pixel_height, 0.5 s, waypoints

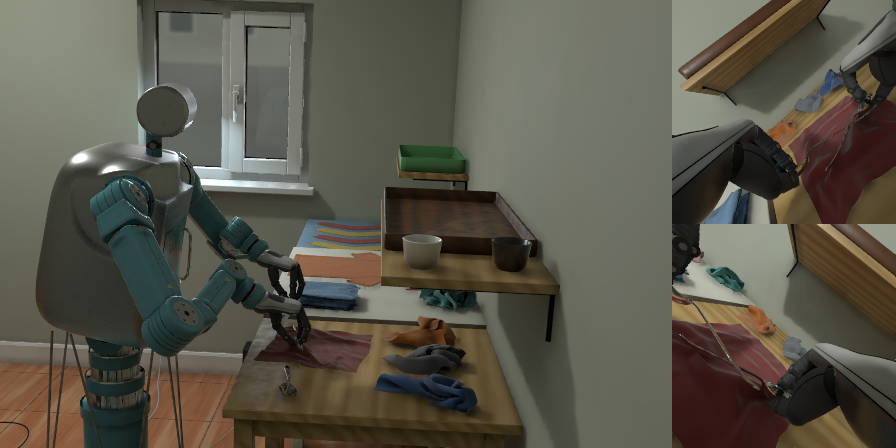R -70 667 1836, 29 95 8, 96 -29 1, 0, tips 14 37 123, 20 51 124, 4 53 123. L -91 625 2034, 29 95 -14, -93 32 20, 0, tips 16 -36 124, 22 -48 125, 5 -50 125. Base. Camera 710, 1 21 98, 100 -4 0

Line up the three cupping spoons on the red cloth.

R301341035498531499500t503513497i500489496m500494499 L296294087496503502500t502483494i498510495m500506497 B500500500
